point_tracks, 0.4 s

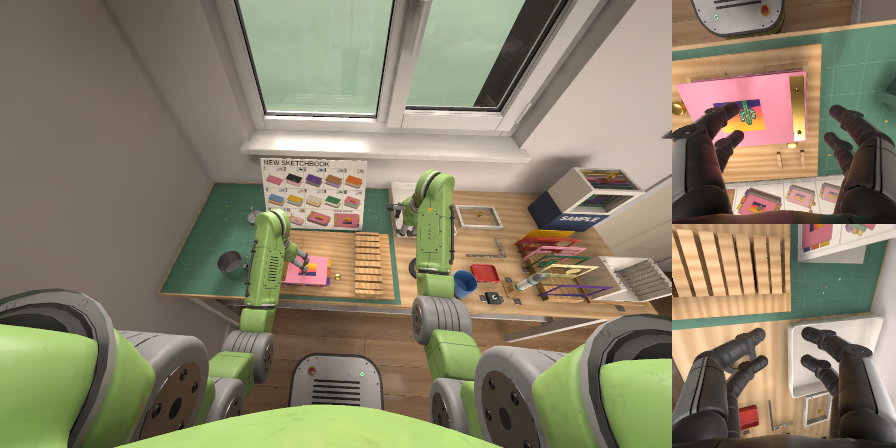R 237 -2 792, -3 35 94, 5 -94 35, 39, tips 19 -28 147, 18 28 147, -18 28 147, -18 -28 147. L -170 146 811, 0 57 82, -98 -15 10, 100, tips 18 58 147, 18 -57 147, -18 -57 147, -18 59 147. Base. Head 2 55. Camera 834, 0 -58 -82
0: (414.5, 208.6, 0.680)
1: (402.6, 230.4, 0.782)
2: (401.7, 214.7, 0.803)
3: (0.019, -0.028, 0.147)
4: (0.018, 0.028, 0.147)
5: (-0.018, 0.028, 0.147)
6: (-0.018, -0.028, 0.147)
10: (281.4, 247.5, 0.712)
11: (272.2, 260.6, 0.817)
12: (304.0, 266.1, 0.805)
13: (0.018, 0.058, 0.147)
14: (0.018, -0.057, 0.147)
15: (-0.018, -0.057, 0.147)
16: (-0.018, 0.059, 0.147)
base: (0.000, 0.000, 0.000)
head: (0.042, 0.954)

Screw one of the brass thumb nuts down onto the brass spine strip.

0: (414.6, 208.6, 0.680)
1: (402.6, 230.4, 0.782)
2: (401.8, 214.7, 0.803)
5: (-0.018, 0.027, 0.147)
10: (295.4, 249.0, 0.706)
11: (290.4, 258.3, 0.819)
12: (311.8, 269.6, 0.795)
13: (0.018, 0.048, 0.147)
14: (0.018, -0.038, 0.147)
15: (-0.018, -0.038, 0.147)
16: (-0.018, 0.041, 0.147)
